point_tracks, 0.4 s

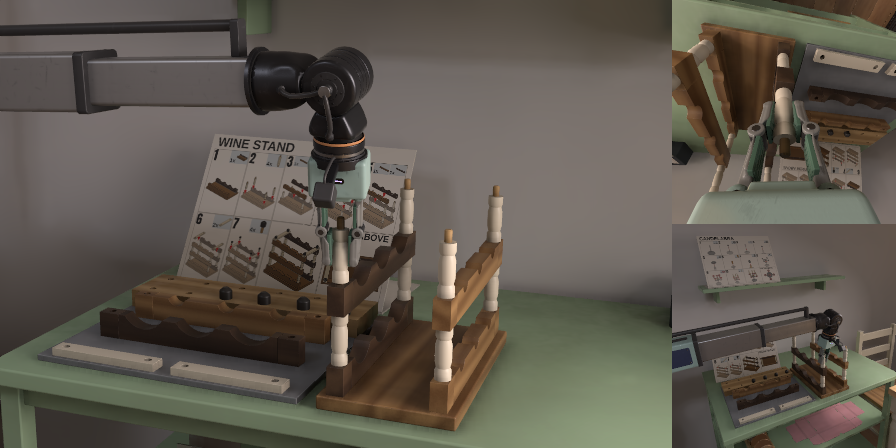R 6 36 1255, 2 90 43, -99 -5 14, 20. Camera 1336, 1 -97 -23
0: (338.4, 164.2, 1.203)
1: (355.3, 251.5, 1.252)
2: (324.3, 249.8, 1.258)

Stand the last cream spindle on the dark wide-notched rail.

0: (338.0, 167.3, 1.204)
1: (347.4, 253.9, 1.254)
2: (331.6, 253.1, 1.257)
